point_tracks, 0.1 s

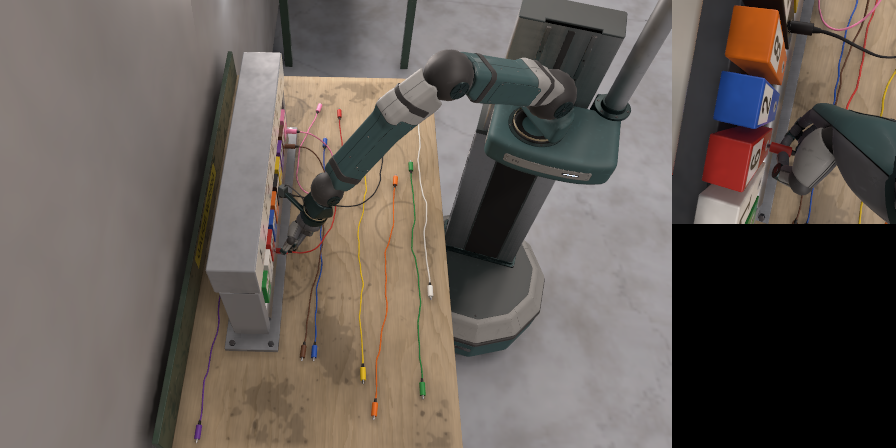R -134 77 1416, -58 81 11, 14 -4 99, 1, tips 15 35 106, 19 56 108, 6 45 62. Base. Camera 1340, 0 -54 -84
0: (308.6, 214.7, 1.403)
1: (279.9, 254.3, 1.406)
2: (281.9, 253.6, 1.427)
3: (0.015, 0.035, 0.106)
4: (0.019, 0.056, 0.108)
5: (0.006, 0.045, 0.062)
base: (0.000, 0.000, 0.000)

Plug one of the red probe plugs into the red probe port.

0: (305.1, 214.3, 1.399)
1: (276.2, 253.9, 1.403)
2: (278.1, 253.2, 1.423)
3: (0.021, 0.055, 0.093)
4: (0.024, 0.036, 0.093)
5: (0.006, 0.044, 0.063)
